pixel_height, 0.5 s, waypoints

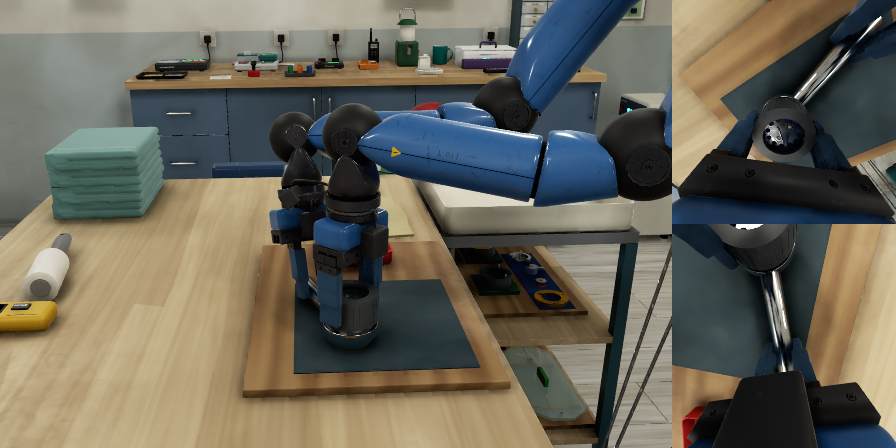R -36 441 935, 12 95 -28, -92 0 -39, 24. L 15 407 812, -2 100 1, 63 0 78, 71. Base. Camera 473, 0 34 94, 100 1 0

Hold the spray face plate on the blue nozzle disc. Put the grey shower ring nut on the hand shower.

R312287032499500500488 L346306064500500500488 B500500500
